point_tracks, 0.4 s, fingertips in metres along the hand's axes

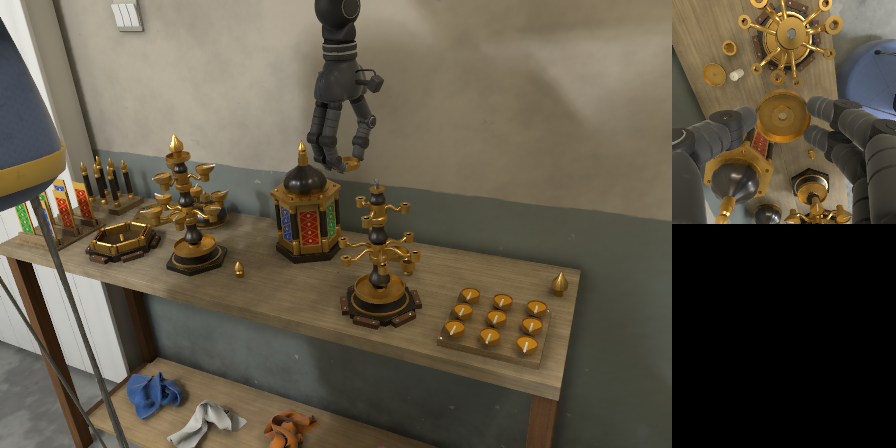R 18 -127 1035, 6 90 44, -67 36 -65, 44, tips 0 -37 176, 15 30 178, -15 31 178. Camera 643, -6 -90 -44
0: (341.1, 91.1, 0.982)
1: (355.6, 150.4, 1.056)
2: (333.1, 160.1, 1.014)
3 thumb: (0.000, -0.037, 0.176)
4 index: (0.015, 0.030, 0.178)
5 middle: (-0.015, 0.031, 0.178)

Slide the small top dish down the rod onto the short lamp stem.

0: (342.1, 89.1, 0.978)
1: (353.9, 150.1, 1.046)
2: (336.5, 157.3, 1.014)
3 thumb: (0.000, -0.026, 0.174)
4 index: (0.015, 0.022, 0.176)
5 middle: (-0.015, 0.024, 0.176)
